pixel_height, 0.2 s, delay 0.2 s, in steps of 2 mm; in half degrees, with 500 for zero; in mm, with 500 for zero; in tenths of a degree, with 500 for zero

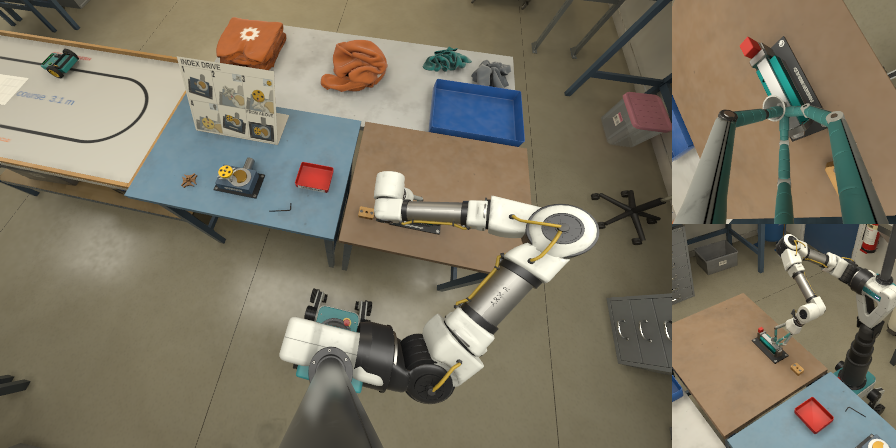R 282 844 383, 46 87 15, -85 49 -21, 0, tips 0 -8 199, 5 3 199, -5 3 198. Base. Camera 1785, 0 93 36, 100 0 0

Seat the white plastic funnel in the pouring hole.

R409210468500500500499t500504497i497496497m503496497 B500500500
